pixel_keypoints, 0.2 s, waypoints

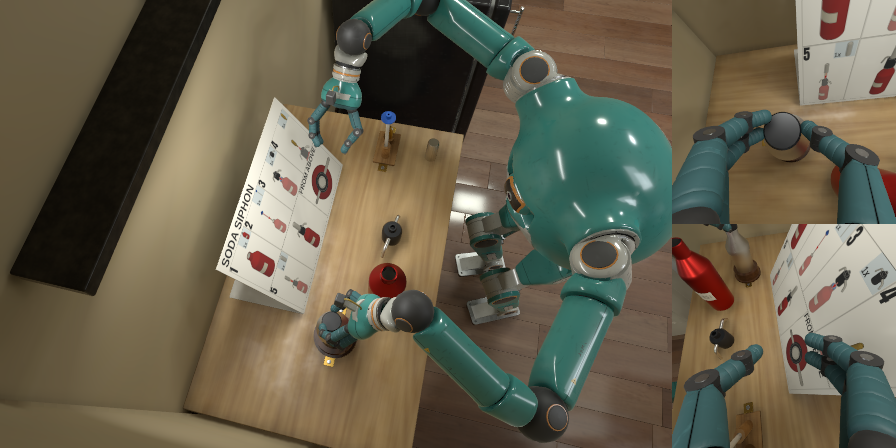R -10 -186 1135, -20 87 45, -94 -30 18, 46, tips 0 -32 146, 12 31 146, -12 31 147. L -8 199 1020, -59 22 78, 33 -81 48, 34, tips 0 27 145, 12 -22 145, -12 -28 146. Base. Camera 2028, -5 -38 -92

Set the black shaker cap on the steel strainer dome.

R506301500509385499481371500t500499500i500500500m500500500 L532637510498630506493655513t500496499i500500500m500506499
